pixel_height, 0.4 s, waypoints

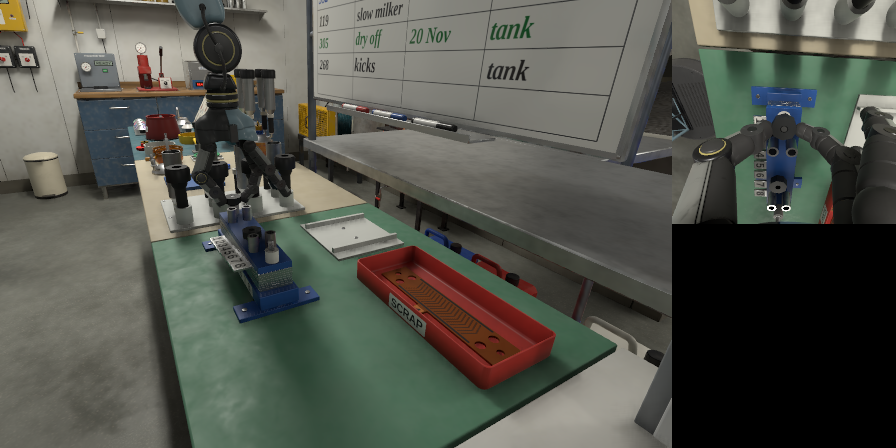R -214 259 751, 1 100 0, 88 -1 48, 27, tips 0 -26 175, 30 106 171, 0 25 177, -30 107 171. Base. Camera 380, 1 40 92, 100 -1 0

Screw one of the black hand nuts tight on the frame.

R232193122500535501484t500531486i500494504m500454475r500496501 B500500500
